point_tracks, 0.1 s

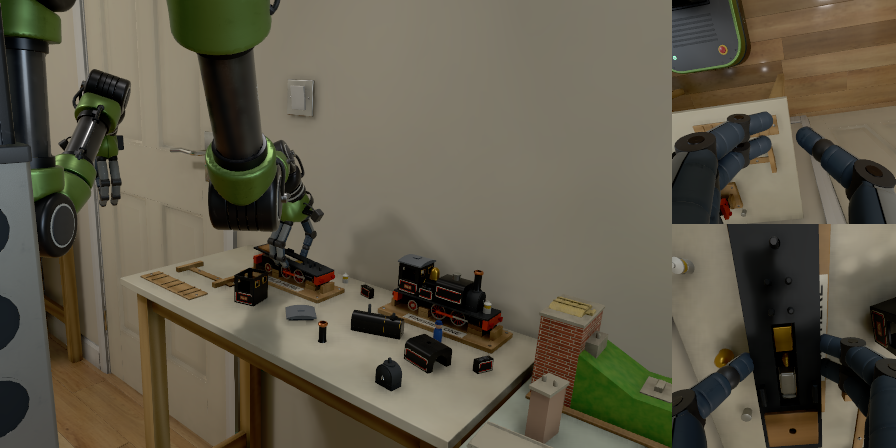R -98 75 1238, -6 96 26, -64 16 -75, 52, tips 0 -33 145, 12 36 146, -12 36 146. L -500 -59 1179, -4 97 25, -58 -22 78, 20, tips 0 19 146, 12 -18 147, -12 -18 147. Base. Camera 452, 4 -97 -25
0: (294.5, 204.7, 1.208)
1: (303.0, 252.7, 1.265)
2: (281.0, 259.0, 1.211)
3: (0.000, -0.033, 0.145)
4: (0.012, 0.036, 0.146)
5: (-0.012, 0.036, 0.146)
10: (101.4, 140.5, 1.149)
11: (103.1, 194.3, 1.195)
12: (107.7, 197.7, 1.163)
13: (0.000, 0.019, 0.146)
14: (0.012, -0.018, 0.147)
15: (-0.012, -0.018, 0.147)
base: (0.000, 0.000, 0.000)

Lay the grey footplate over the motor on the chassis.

0: (293.2, 206.0, 1.210)
1: (295.6, 256.4, 1.246)
2: (289.2, 258.3, 1.231)
3: (0.000, -0.006, 0.136)
4: (0.012, 0.012, 0.141)
5: (-0.012, 0.012, 0.141)
10: (101.4, 140.5, 1.149)
11: (103.0, 194.3, 1.195)
12: (107.7, 197.7, 1.163)
